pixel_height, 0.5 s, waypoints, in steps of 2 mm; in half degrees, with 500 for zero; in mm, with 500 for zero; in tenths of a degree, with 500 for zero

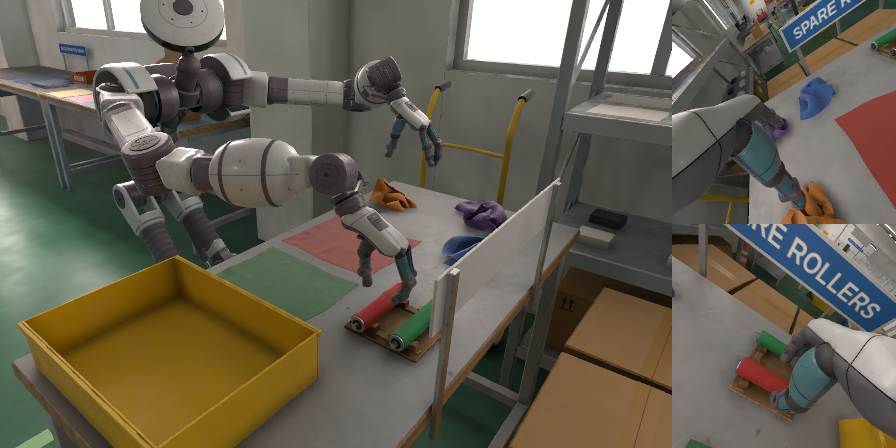R 101 532 849, 0 100 0, 78 0 -62, 58, tips 22 19 153, 30 97 155, 6 97 154. L 223 423 1389, -1 100 0, -83 -1 57, 119, tips 22 14 152, 30 -130 154, 6 -130 154. Base. Camera 1465, 0 42 91, 100 -1 0

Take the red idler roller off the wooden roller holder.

R382301445500500500494t500502500i500498500m500497500 L409156521 B500500500
